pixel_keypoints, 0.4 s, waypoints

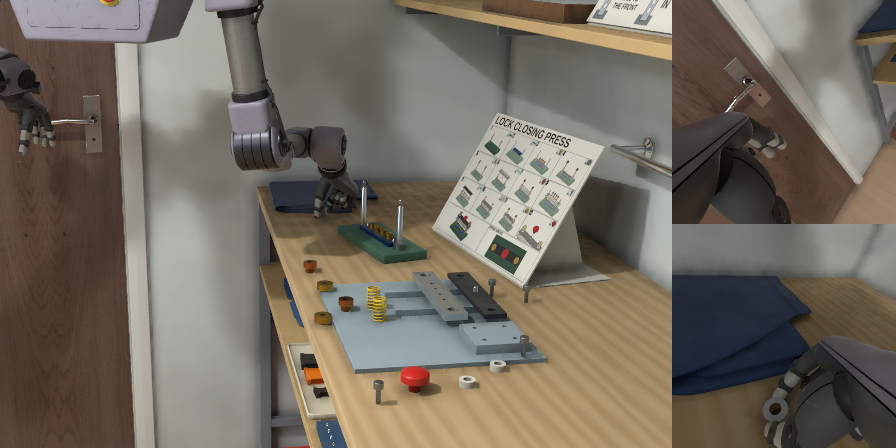R -29 -28 2223, -35 85 39, 62 -10 78, 10, tips 16 29 124, 22 63 125, 5 45 63, -12 43 56, -28 40 51. L -687 -179 2148, -1 96 27, -21 26 -94, 96, tips 15 12 123, 26 -105 124, 5 -106 125, -16 -106 122, -40 -102 103. Base. Camera 589, 1 -96 -27

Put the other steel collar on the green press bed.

R511424496485483502490482498t504517495i499484494m500500500r500500500l500500500 L197304500 B500500500
